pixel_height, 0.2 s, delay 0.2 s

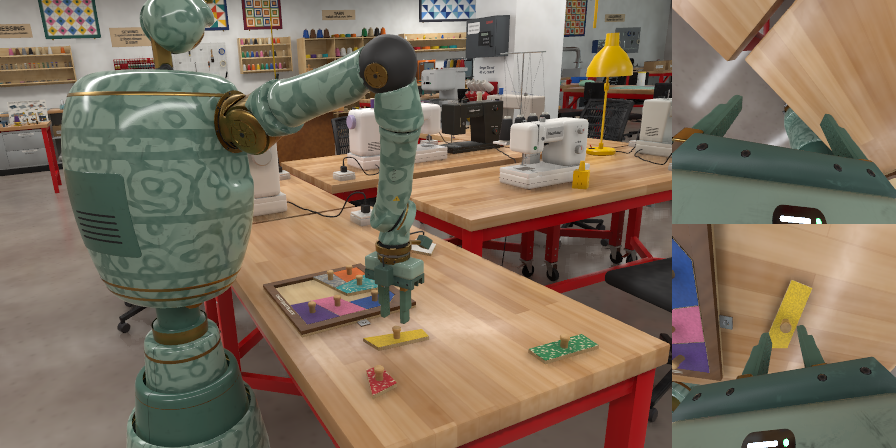R 94 484 946, 0 100 0, 76 0 -65, 36. L -442 412 1685, 0 100 1, 86 0 -51, 110. Base. Camera 547, -1 29 96, 100 5 0

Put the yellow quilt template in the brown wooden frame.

R394317054 L210200135 B500500500
